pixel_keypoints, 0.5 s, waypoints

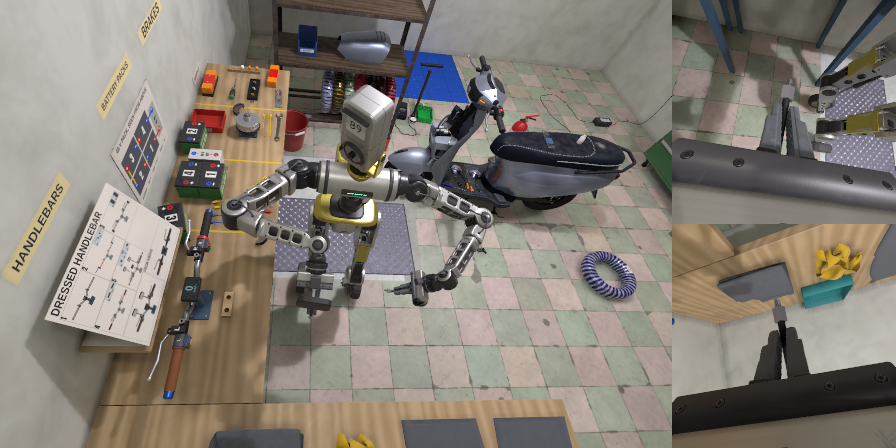R -76 269 1052, -11 99 3, 99 11 7, 8. L 247 269 1356, -79 30 54, 5 -83 55, 8. Base. Camera 1353, 12 -54 -83

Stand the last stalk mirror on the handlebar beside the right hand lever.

R479570501472626500478627499 L587589500560595497560601502 B656500499
